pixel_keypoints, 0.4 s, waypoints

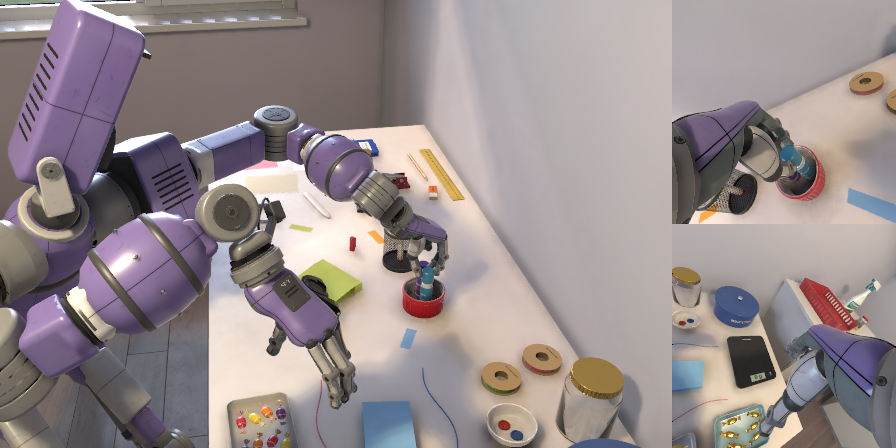R -33 179 838, 0 84 54, 81 31 -49, 96, tips 15 -12 123, 21 106 124, 4 106 125, -13 107 122. L 185 92 1358, 6 85 52, -91 26 -32, 16, tips 15 -29 124, 25 -62 126, 6 -58 124, -10 -43 55. Camera 913, 0 -84 -54

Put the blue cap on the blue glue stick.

R471598500 L590496503585573505594568501t503486497i497513496m501502500r500500500
